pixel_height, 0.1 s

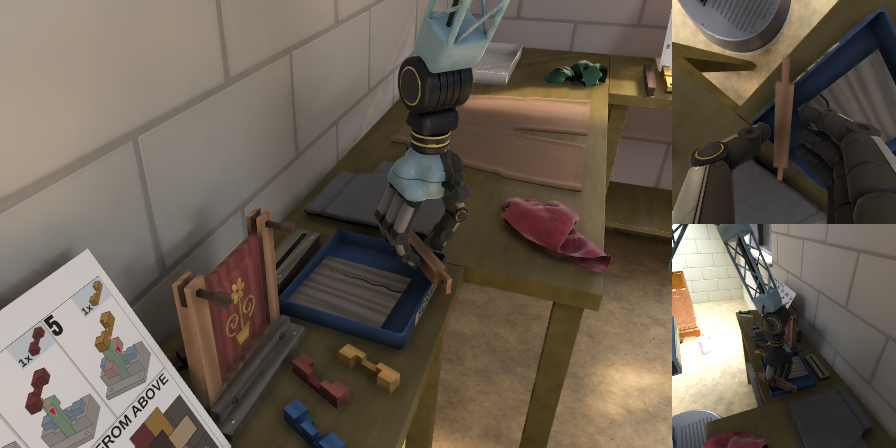R 138 530 808, 0 100 0, -94 0 -34, 35, tips 0 -30 176, 30 28 178, 0 28 178, -30 28 178. Camera 603, -1 52 85, 100 1 0

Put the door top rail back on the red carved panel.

R420248061500500500490t500505500i500494500m500494500r500495500
